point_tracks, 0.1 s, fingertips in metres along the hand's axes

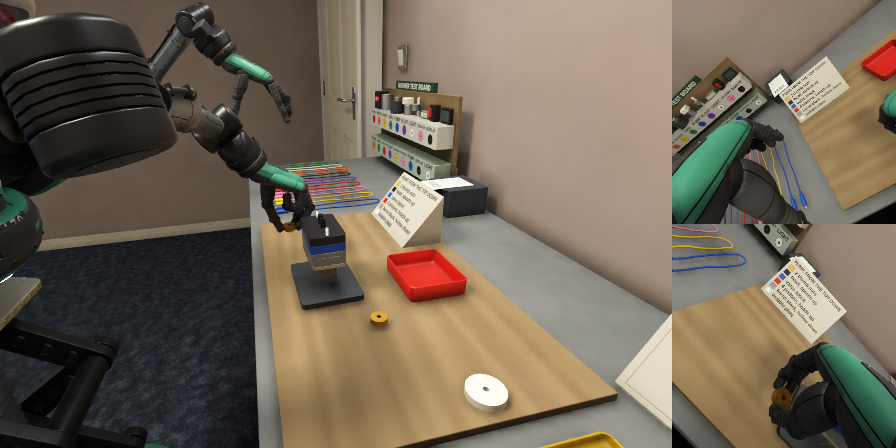R -94 0 726, 5 92 39, 89 -21 40, 17, tips 15 32 124, 23 62 124, 6 65 125, -10 43 56, -22 42 51. L -167 -231 820, 3 92 39, -98 11 -19, 96, tips 15 12 123, 21 -106 124, 4 -106 125, -12 -107 122, -28 -104 102. Camera 1165, -3 -92 -39
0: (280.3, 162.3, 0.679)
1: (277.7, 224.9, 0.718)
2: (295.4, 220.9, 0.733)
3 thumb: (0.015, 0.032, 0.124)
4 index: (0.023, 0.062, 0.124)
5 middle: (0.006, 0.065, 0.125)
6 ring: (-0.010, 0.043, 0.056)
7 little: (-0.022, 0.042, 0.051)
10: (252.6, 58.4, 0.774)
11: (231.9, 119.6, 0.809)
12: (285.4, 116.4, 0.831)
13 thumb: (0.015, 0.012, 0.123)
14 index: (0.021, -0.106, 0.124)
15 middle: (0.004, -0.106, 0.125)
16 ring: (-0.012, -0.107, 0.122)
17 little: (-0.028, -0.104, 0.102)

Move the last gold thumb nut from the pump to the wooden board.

0: (276.7, 180.0, 0.703)
1: (277.8, 238.8, 0.745)
2: (288.2, 236.6, 0.753)
3 thumb: (0.015, 0.046, 0.120)
4 index: (0.023, 0.058, 0.123)
5 middle: (0.006, 0.057, 0.122)
6 ring: (-0.010, 0.042, 0.056)
7 little: (-0.021, 0.041, 0.051)
10: (252.5, 58.5, 0.774)
11: (231.9, 119.7, 0.809)
12: (285.4, 116.5, 0.831)
